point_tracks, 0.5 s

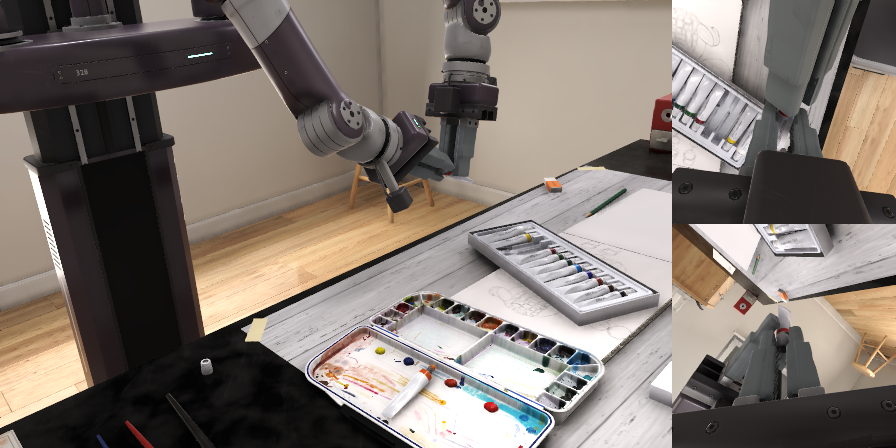R 150 -84 882, 70 16 69, -62 63 48, 12. L 178 -85 905, -9 99 14, -67 -16 72, 16. Camera 427, -7 -92 -38
0: (385.0, 145.2, 0.798)
1: (445.3, 158.1, 0.874)
2: (430.2, 172.7, 0.889)
10: (462.6, 85.4, 0.888)
11: (443.5, 165.6, 0.918)
12: (462.9, 167.8, 0.892)

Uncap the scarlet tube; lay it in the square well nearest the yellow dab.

0: (385.2, 145.5, 0.798)
1: (437.0, 156.3, 0.885)
2: (438.9, 174.9, 0.878)
10: (462.5, 85.5, 0.888)
11: (444.5, 165.8, 0.916)
12: (462.2, 167.8, 0.893)
